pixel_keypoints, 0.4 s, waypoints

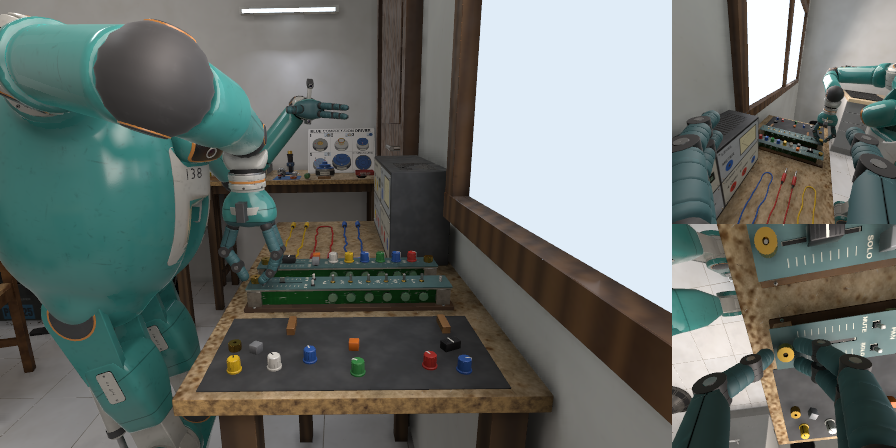R -142 85 702, 2 97 25, 99 1 -12, 20, tips 0 -19 146, 12 18 147, -12 18 147. L -48 -297 1062, 28 30 -91, -96 4 -28, 126, tips 0 75 145, 12 -74 147, -12 -74 147. Base. Camera 314, -2 -97 -25

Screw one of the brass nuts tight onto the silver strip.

R414472499408578473429567525t500500500i500500500m500500500 L471328500
